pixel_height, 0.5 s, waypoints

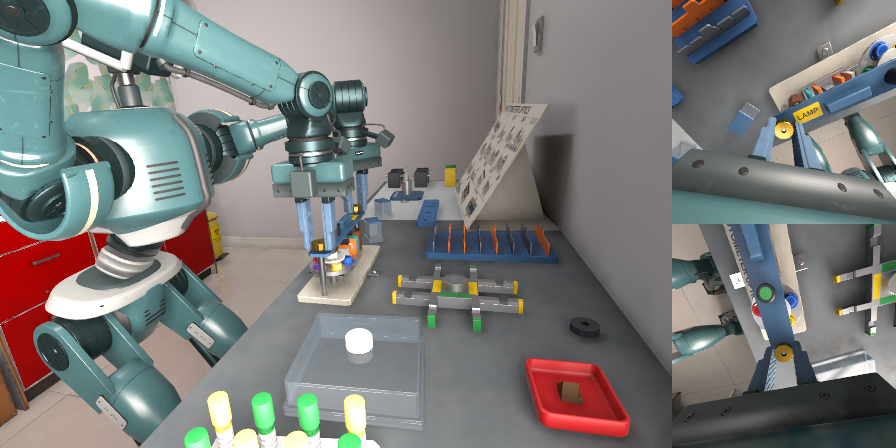R -41 189 546, 0 100 0, 95 0 -32, 23. L 24 189 752, 0 100 0, -84 0 -54, 24. Base. Camera 290, -2 29 96, 100 8 0

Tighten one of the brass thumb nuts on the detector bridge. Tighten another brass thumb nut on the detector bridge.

R318240101500499500515 L354204101500499501515 B500500500
